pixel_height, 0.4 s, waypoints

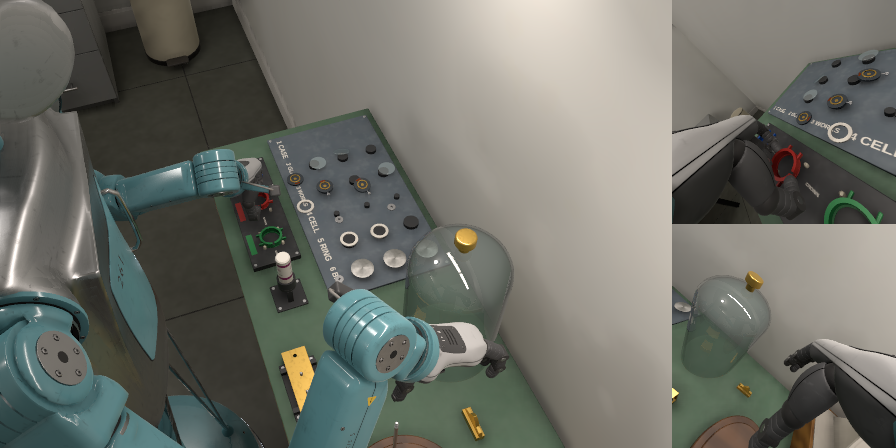R 106 737 355, 0 100 0, 94 0 33, 96, tips 15 -12 123, 21 106 124, 4 106 125. L -182 937 821, 10 100 0, -1 0 -100, 23, tips 16 -20 107, 17 -72 107, 6 -44 63. Base. Camera 955, -3 77 63, 100 4 0

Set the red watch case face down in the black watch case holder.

R443376218 L259205007500499500485t500494498i501506498m500500500
